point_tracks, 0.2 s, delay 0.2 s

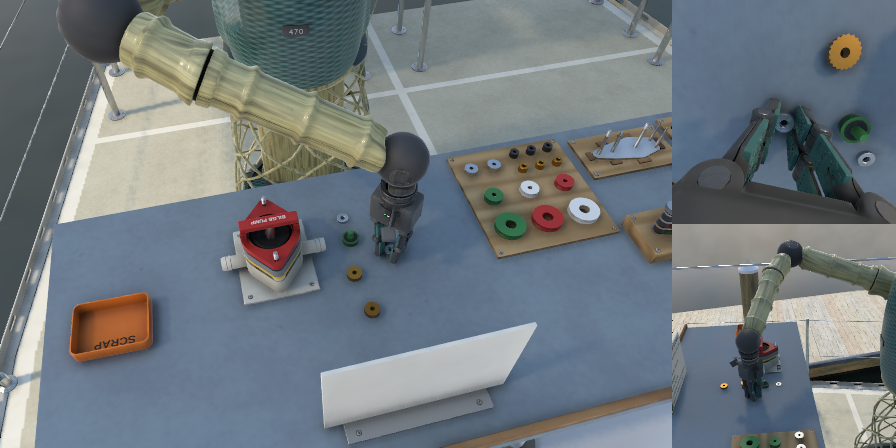R 106 41 1060, 0 62 79, -85 -41 32, 19. Base. Camera 879, 0 -62 -78
0: (395.4, 203.7, 0.966)
1: (399.4, 248.7, 1.054)
2: (381.2, 240.0, 1.067)
base: (0.000, 0.000, 0.000)

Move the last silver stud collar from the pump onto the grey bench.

0: (394.8, 205.3, 0.970)
1: (394.4, 247.9, 1.061)
2: (385.1, 243.5, 1.067)
